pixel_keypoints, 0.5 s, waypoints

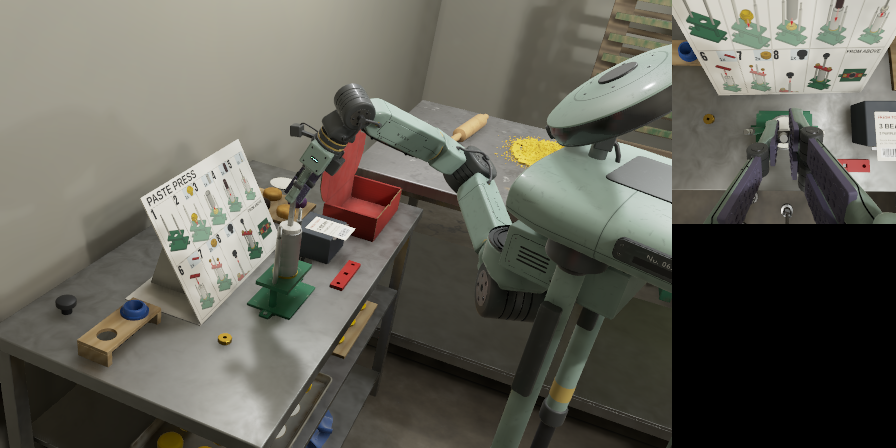R -91 -66 1394, -52 67 53, 36 -39 85, 9. Base. Camera 1654, 13 -88 -46

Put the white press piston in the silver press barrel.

R485402505455464506459459502 B500500500
